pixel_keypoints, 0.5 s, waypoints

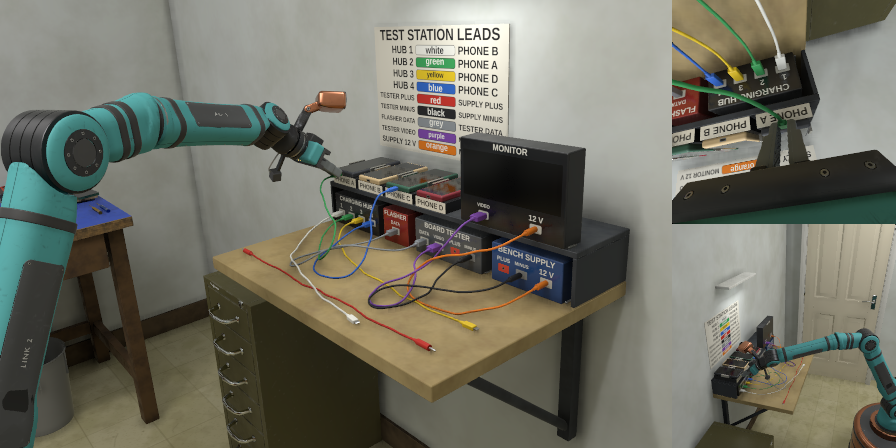R -5 -128 1558, 67 40 63, -59 -23 78, 11. Camera 535, -7 -94 -33

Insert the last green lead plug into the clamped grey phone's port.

R467384504503420507498418502
